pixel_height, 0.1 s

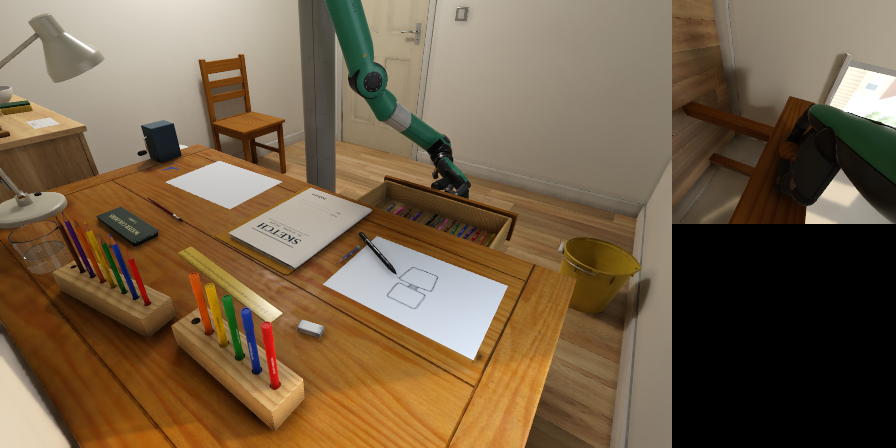R 340 551 993, -57 37 -74, 79 0 -61, 4, tips 24 43 132, 26 78 135, 8 56 79. Camera 580, 0 53 85, 100 0 0

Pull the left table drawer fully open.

R443202029501500500496t501508497i502491496m500500500
